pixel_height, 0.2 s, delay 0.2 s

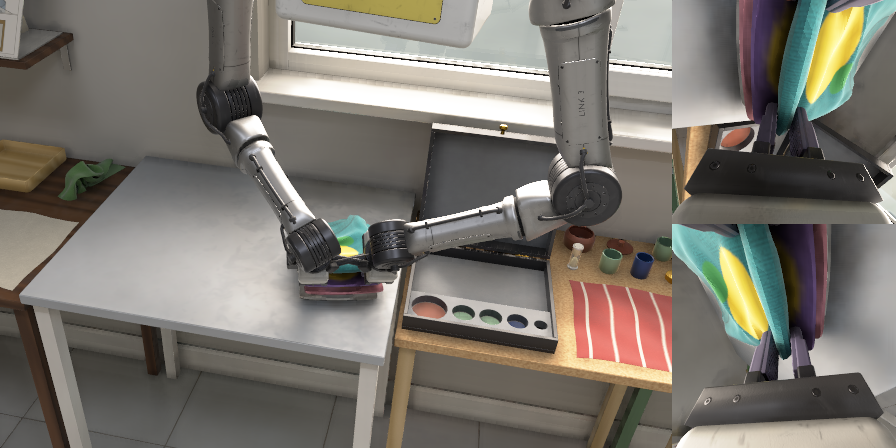R -10 816 1061, -1 76 64, 7 64 -76, 19. L 106 816 1072, -11 76 64, -7 -65 76, 19. Base. Camera 895, 2 56 83, 100 -4 0

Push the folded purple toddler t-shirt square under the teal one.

R311265084500500499508 L371264083499500500508 B500500500
